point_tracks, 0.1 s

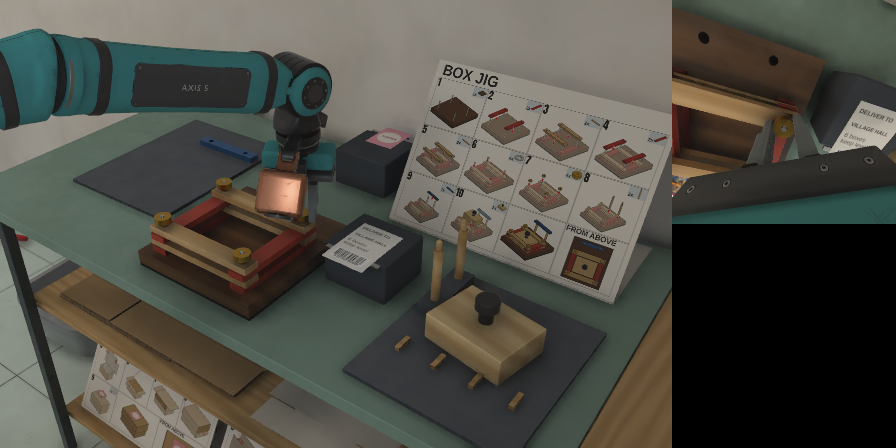R -57 -18 1209, 1 84 54, 99 6 -10, 26. Base. Camera 730, -1 -84 -54
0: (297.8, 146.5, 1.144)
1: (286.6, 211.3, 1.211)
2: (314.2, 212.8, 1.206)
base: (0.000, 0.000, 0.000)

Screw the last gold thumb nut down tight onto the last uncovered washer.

0: (298.0, 146.2, 1.144)
1: (294.5, 211.0, 1.211)
2: (306.3, 212.7, 1.206)
